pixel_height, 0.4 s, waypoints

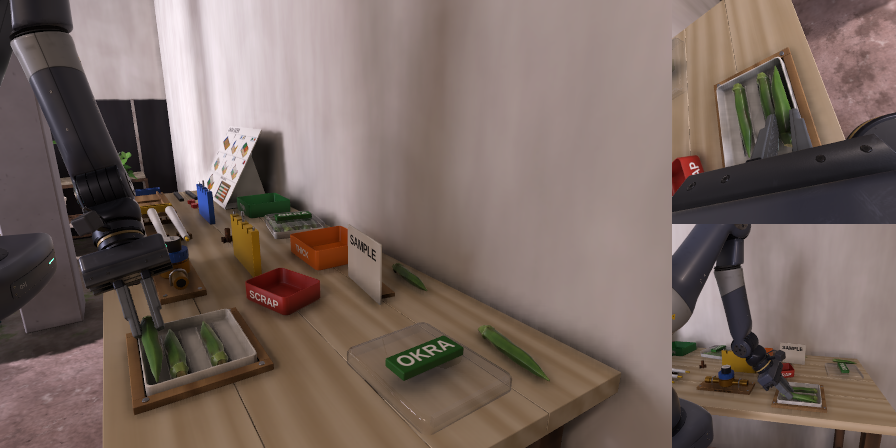R -268 285 508, 41 76 -51, -88 17 -45, 17. Base. Camera 329, -1 27 96, 100 2 0

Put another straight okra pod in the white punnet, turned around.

R147326041500499500515
